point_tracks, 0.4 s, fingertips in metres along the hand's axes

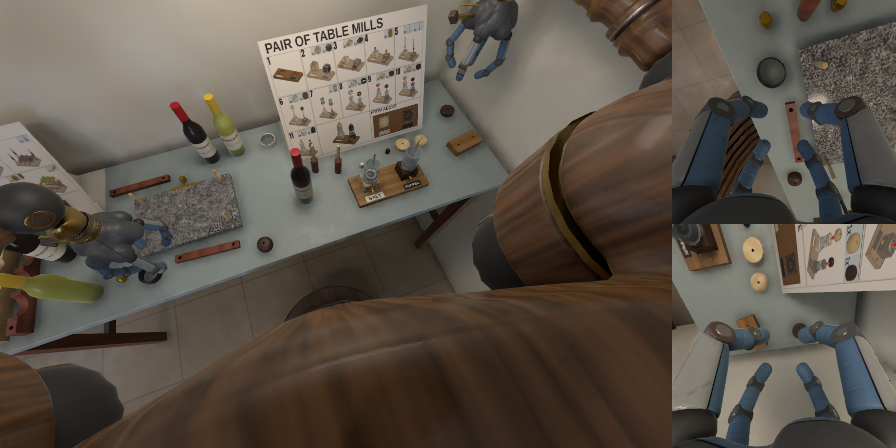R 401 -482 766, -1 39 92, 57 -75 32, 63, tips 0 -41 179, 41 0 179, 0 41 178, -41 0 179. L -493 80 660, 0 38 93, -77 -59 24, 69, tips 0 45 179, 44 0 179, 0 -44 179, -44 -1 179. Base. Camera 1621, 0 -38 -92
0: (487.6, 22.3, 0.656)
1: (459.8, 73.9, 0.753)
2: (470.5, 59.2, 0.780)
3 thumb: (0.000, -0.041, 0.179)
4 index: (0.041, 0.000, 0.179)
5 middle: (0.000, 0.041, 0.178)
6 ring: (-0.041, 0.000, 0.179)
10: (111.1, 239.1, 0.548)
11: (139.2, 243.1, 0.670)
12: (159.0, 263.9, 0.649)
13 thumb: (0.000, 0.045, 0.179)
14 index: (0.044, 0.000, 0.179)
15 middle: (0.000, -0.044, 0.179)
16 ring: (-0.044, -0.001, 0.179)
base: (0.000, 0.000, 0.000)

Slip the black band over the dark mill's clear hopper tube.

0: (487.6, 22.2, 0.655)
1: (459.8, 73.9, 0.753)
2: (470.6, 59.1, 0.779)
5 middle: (0.001, 0.041, 0.178)
6 ring: (-0.041, 0.001, 0.179)
10: (99.7, 256.5, 0.584)
11: (124.5, 261.1, 0.702)
12: (149.4, 274.5, 0.688)
13 thumb: (0.000, 0.044, 0.179)
14 index: (0.045, 0.000, 0.179)
